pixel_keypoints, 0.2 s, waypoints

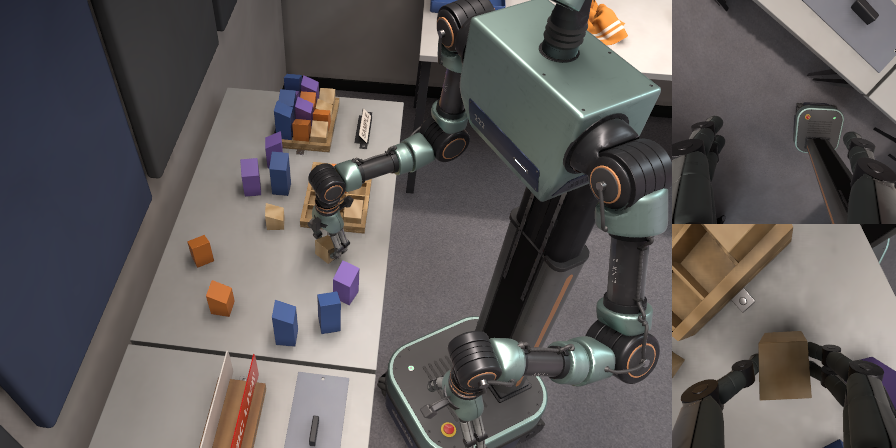R -21 55 1662, 0 64 77, 72 53 -44, 42, tips 0 -30 145, 12 29 147, -12 29 147. L 218 364 1185, 0 64 77, -43 -69 58, 126, tips 0 75 145, 12 -74 147, -12 -74 147. Base. Camera 1365, 0 -64 -77

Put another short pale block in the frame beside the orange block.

R490470481484510481497524484t500526491i500478494m500478494 L625748500595741500637842500 B500500500
